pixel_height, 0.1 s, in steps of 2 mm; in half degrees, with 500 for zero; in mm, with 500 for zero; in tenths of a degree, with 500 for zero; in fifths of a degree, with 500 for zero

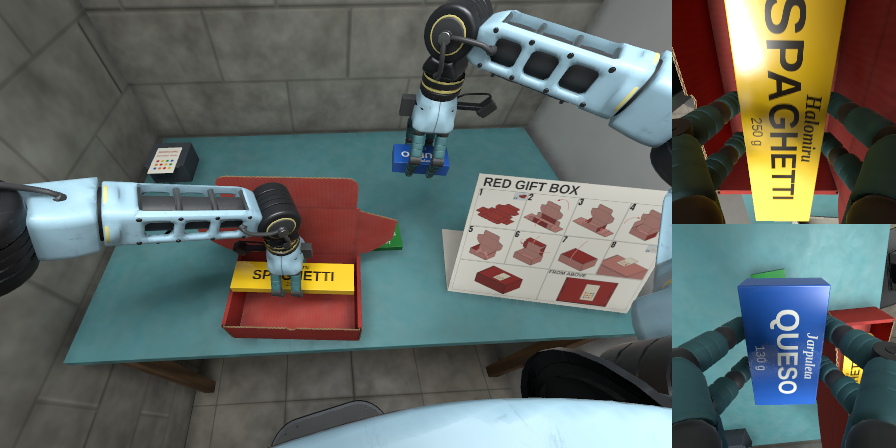R 156 382 427, 0 100 0, -11 0 -99, 45, tips 19 -30 130, 19 31 131, -19 31 131, -19 -30 131. L -93 574 278, 0 100 0, 2 0 100, 55, tips 19 36 131, 19 -36 131, -19 -36 131, -19 36 131. Base. Head -15 54. Camera 1507, 0 81 58, 100 0 0

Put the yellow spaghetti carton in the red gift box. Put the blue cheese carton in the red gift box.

R418158563500500500485t500521494i500464486m500464486r500536486 L293284445500500500485t500478495i500536488m500537488r500465489 B500500500 E501500
